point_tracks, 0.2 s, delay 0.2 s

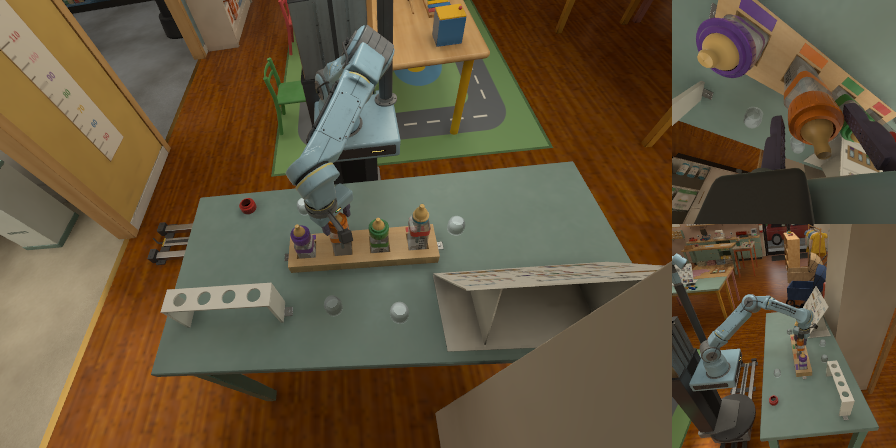R -19 12 778, 13 55 82, 69 -64 32, 59. Base. Camera 806, -13 -55 -82
0: (318.3, 196.9, 0.679)
1: (315.1, 238.9, 0.765)
2: (338.4, 217.4, 0.790)
base: (0.000, 0.000, 0.000)

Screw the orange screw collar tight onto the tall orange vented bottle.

0: (329.4, 198.9, 0.672)
1: (338.8, 244.4, 0.748)
2: (334.9, 216.7, 0.793)
